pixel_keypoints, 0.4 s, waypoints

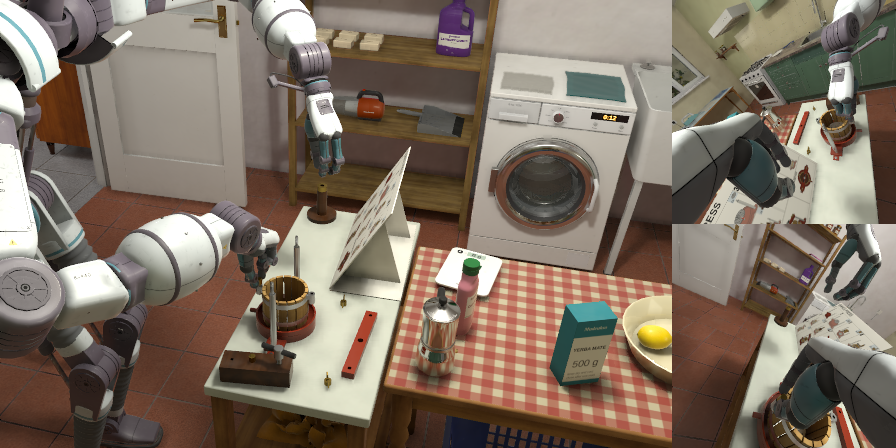R -175 118 1552, -4 80 59, 46 -51 73, 3, tips 22 42 153, 24 74 155, 9 56 79. L -34 -142 1667, -3 84 54, -46 -49 74, 19, tips 21 -39 153, 30 -78 155, 5 -78 155. Base. Camera 1061, 2 -84 -54

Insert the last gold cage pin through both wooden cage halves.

R421514500419583498426570502t500493500i499507500m500498505 Lt500500500i500500500 B500500500
